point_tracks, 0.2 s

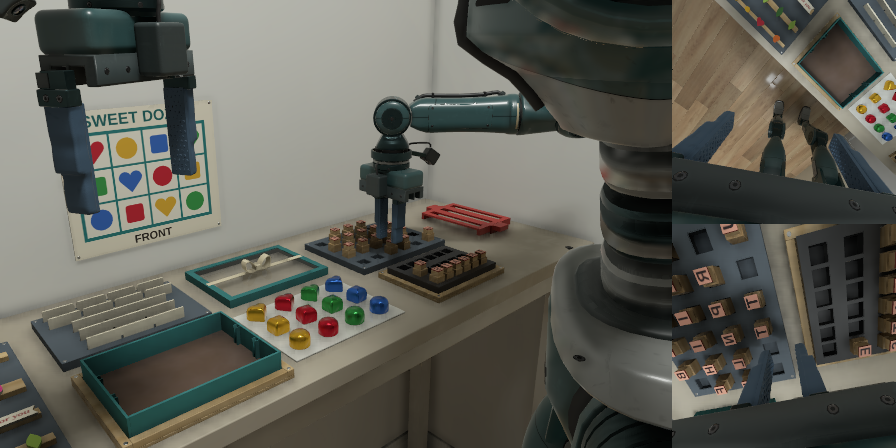R 96 17 1010, 1 95 31, 66 23 -72, 27. L -155 -37 442, 1 95 32, 34 -30 89, 110. Base. Camera 398, -1 -95 -32
0: (390.0, 166.7, 0.973)
1: (379.1, 229.4, 1.027)
2: (397.9, 235.7, 0.993)
10: (117.2, 11.9, 0.404)
11: (185.4, 158.6, 0.500)
12: (75.7, 196.9, 0.384)
base: (0.000, 0.000, 0.000)

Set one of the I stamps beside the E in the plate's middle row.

0: (373.4, 160.9, 1.020)
1: (363.7, 220.8, 1.075)
2: (381.2, 226.7, 1.042)
10: (117.0, 12.0, 0.404)
11: (185.2, 158.7, 0.500)
12: (75.6, 197.0, 0.384)
